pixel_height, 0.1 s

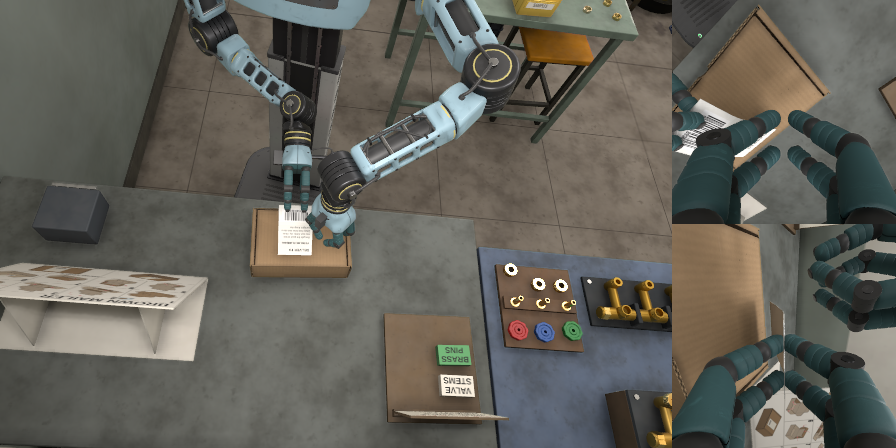R 15 904 498, 2 40 -91, 1 -91 -40, 0, tips 19 -6 130, 19 6 131, -19 6 130, -19 -6 130. L 88 884 428, 0 100 -1, 75 -1 -66, 5, tips 19 11 131, 19 -11 131, -19 -11 131, -19 11 131. Base. Camera 1062, 10 89 45, 99 -12 0

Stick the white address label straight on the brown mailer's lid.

R294206153t500508496i500484491m500486493r500512494 L323232174500500500501t500501500i500500500m500500500r500500500 B500500500
